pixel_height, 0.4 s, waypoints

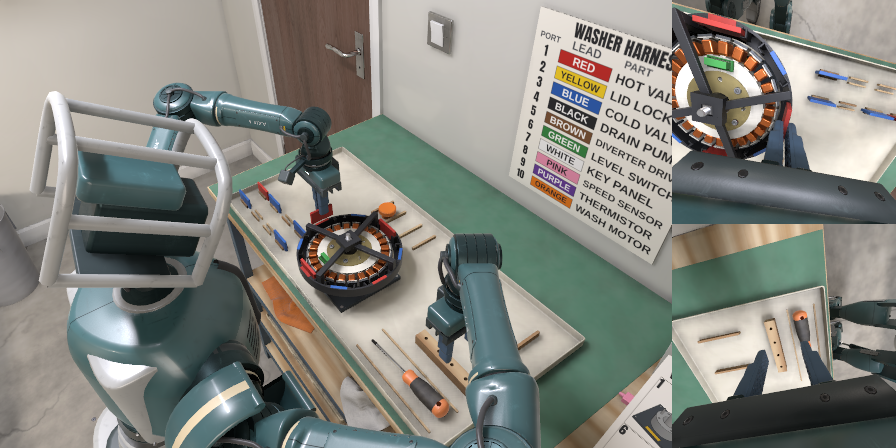R 146 721 487, -1 100 1, -83 0 -56, 46. L -86 745 879, 0 100 -1, -54 0 84, 5. Base. Camera 878, -5 67 74, 100 7 0

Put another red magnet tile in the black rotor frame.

R457344156 L321208127500500500495 B500500500
